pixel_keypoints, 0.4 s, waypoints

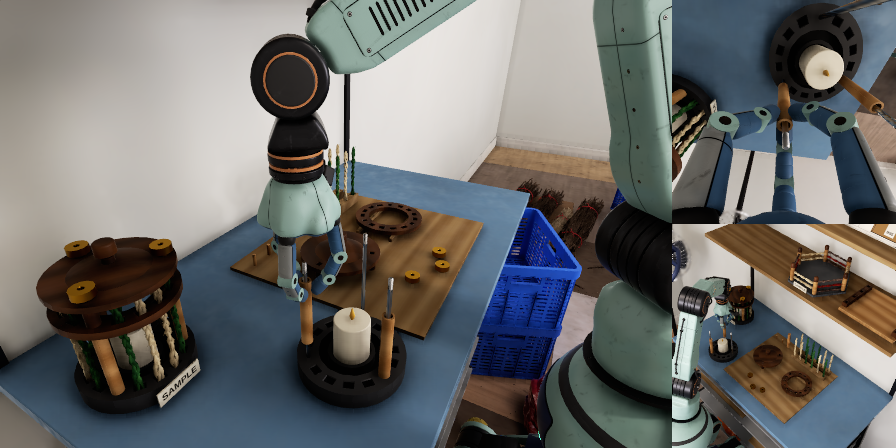R -40 78 511, 2 89 46, 67 33 -66, 10, tips 0 -13 146, 12 7 146, -11 7 145. Base. Camera 1258, 0 -88 -47

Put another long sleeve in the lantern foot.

R463496530464612520473623534t500509495i489492494m511493493 B500500500
